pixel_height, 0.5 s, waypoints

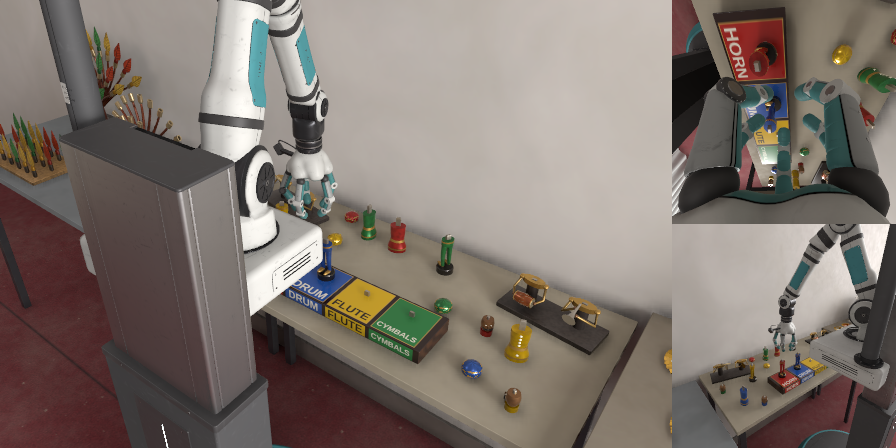R -63 714 1212, -1 100 1, 100 1 -9, 52, tips 0 -34 146, 32 -11 147, 20 28 147, -20 27 146, -32 -10 146. Base. Camera 905, 0 53 85, 100 0 0

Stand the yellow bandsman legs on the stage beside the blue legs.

R287187174499570500500t500501500i500500500m500500500r500500500 B500500500
